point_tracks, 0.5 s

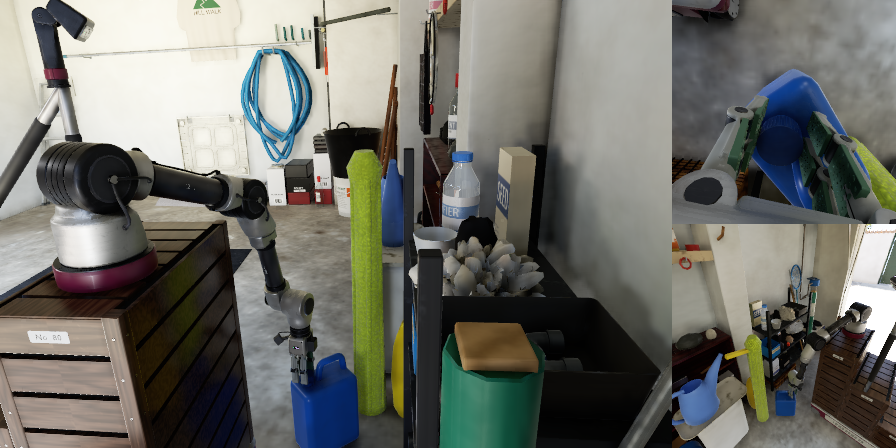R -105 477 1459, 4 95 30, 30 -30 91, 44. Camera 1208, -5 -95 -31
0: (300.0, 339.1, 1.423)
1: (298.6, 377.9, 1.430)
2: (305.7, 366.1, 1.488)

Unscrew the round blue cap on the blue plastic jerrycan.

0: (300.2, 340.6, 1.414)
1: (306.2, 378.6, 1.425)
2: (299.2, 368.8, 1.475)
